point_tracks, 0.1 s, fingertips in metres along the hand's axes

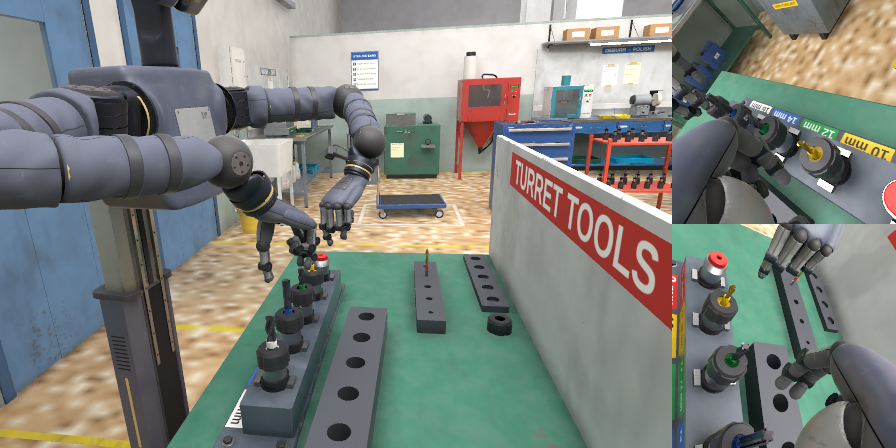R -83 73 743, 4 96 29, 69 -23 68, 62, tips 15 8 124, 24 85 125, 6 85 125, -10 40 66, -22 39 59. L 2 28 960, 3 96 29, 65 -24 72, 17, tips 15 -24 124, 15 -69 125, 6 -44 74, -10 -40 67, -21 -39 60. Base. Camera 494, -4 -96 -29
0: (281.1, 197.3, 0.708)
1: (266.9, 273.5, 0.715)
2: (304.0, 259.0, 0.771)
3 thumb: (0.015, 0.008, 0.124)
4 index: (0.024, 0.085, 0.125)
5 middle: (0.006, 0.085, 0.125)
6 ring: (-0.010, 0.040, 0.066)
7 little: (-0.022, 0.039, 0.059)
10: (333.9, 182.0, 0.926)
11: (341.1, 233.6, 0.974)
12: (330.2, 237.9, 0.947)
13 thumb: (0.015, -0.024, 0.124)
14 index: (0.015, -0.069, 0.125)
15 middle: (0.006, -0.044, 0.074)
16 ring: (-0.010, -0.040, 0.067)
17 little: (-0.021, -0.039, 0.060)
base: (0.000, 0.000, 0.000)

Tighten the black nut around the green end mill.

0: (284.6, 192.7, 0.727)
1: (273.4, 267.7, 0.730)
2: (303.9, 252.5, 0.794)
4 index: (0.025, 0.085, 0.125)
7 little: (-0.021, 0.039, 0.059)
10: (354.1, 184.1, 0.953)
11: (359.4, 234.0, 1.002)
12: (351.3, 238.6, 0.972)
15 middle: (0.006, -0.044, 0.073)
